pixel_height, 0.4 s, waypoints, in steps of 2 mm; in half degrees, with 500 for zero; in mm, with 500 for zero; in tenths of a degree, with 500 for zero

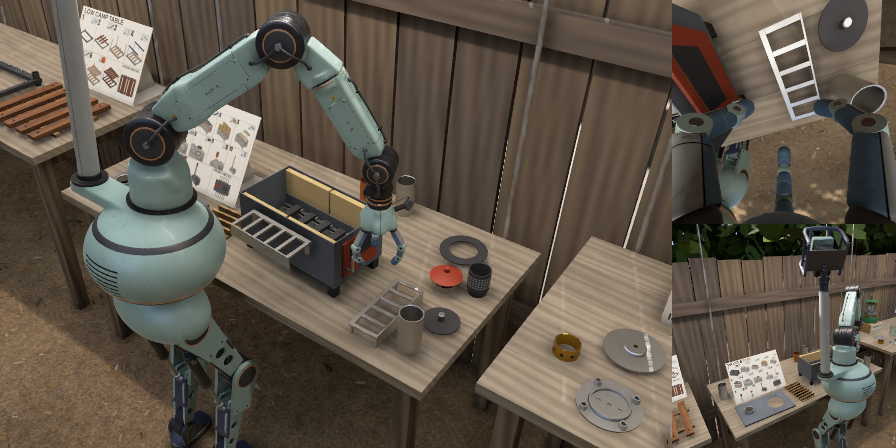R 101 1042 1333, 0 100 1, 5 1 -100, 76, tips 0 -46 146, 40 23 146, -39 23 146. Base. Camera 1902, 0 58 81, 100 0 0

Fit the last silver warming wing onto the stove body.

R392287383499518499501t500500500i500500500m500500500
